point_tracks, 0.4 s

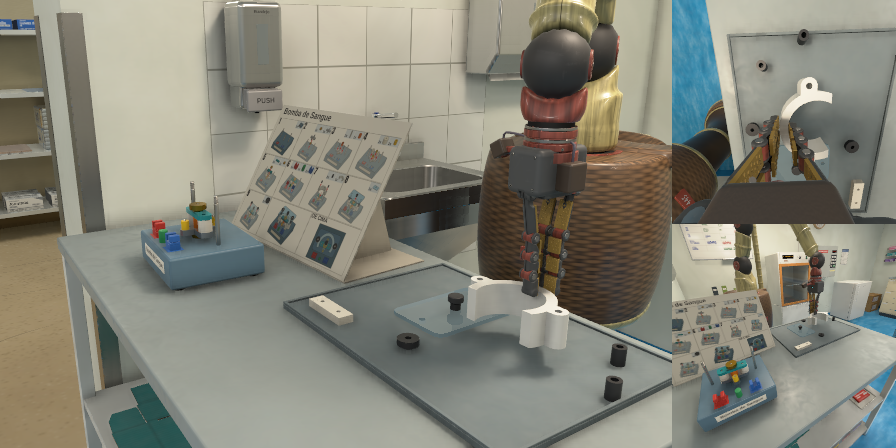R 268 73 838, 1 96 27, -84 15 -52, 14. Camera 401, 0 -96 -28
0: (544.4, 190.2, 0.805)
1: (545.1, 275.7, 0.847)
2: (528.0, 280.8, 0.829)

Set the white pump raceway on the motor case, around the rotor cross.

0: (474.2, 153.8, 0.851)
1: (474.6, 237.5, 0.889)
2: (464.2, 239.8, 0.879)
